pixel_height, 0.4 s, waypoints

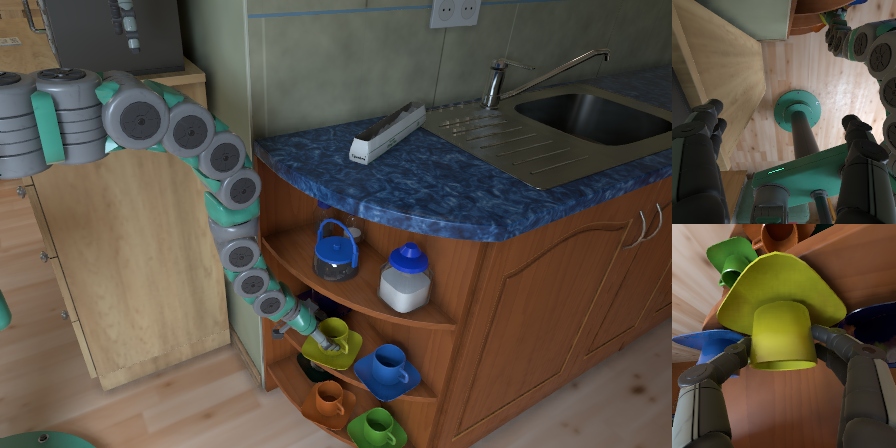R 28 876 840, 61 76 25, -38 0 93, 59, tips 0 -40 145, 12 35 146, -12 38 146. L -365 209 913, 0 100 0, 44 0 -90, 126, tips 0 75 145, 12 -74 147, -12 -74 147. Camera 928, 3 55 84, 100 -5 0

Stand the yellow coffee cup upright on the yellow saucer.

R328334051500500500507t500496500i500504500m500504500 L128034719
